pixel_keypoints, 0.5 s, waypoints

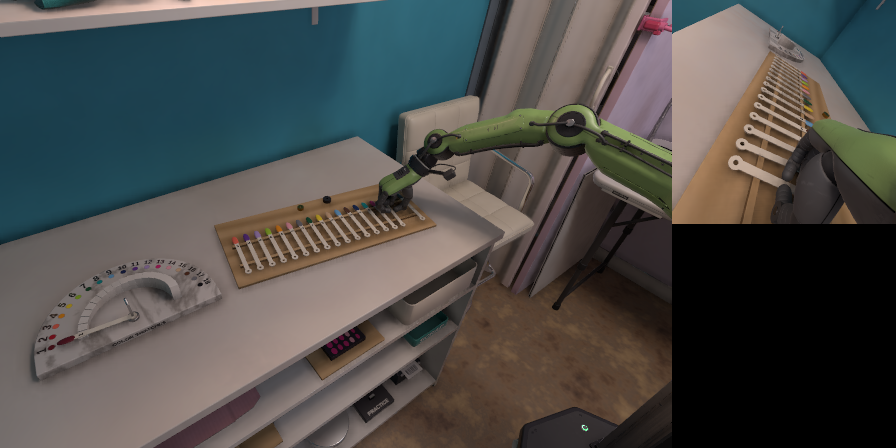R 150 -31 1067, -7 77 64, -97 9 -22, 0, tips 17 35 106, 19 56 108, 7 43 72, -10 40 63. Base. Camera 659, 4 -77 -64

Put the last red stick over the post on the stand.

R561422496557477495550478495t500500500i500499500m500500500r500501499 B500500500
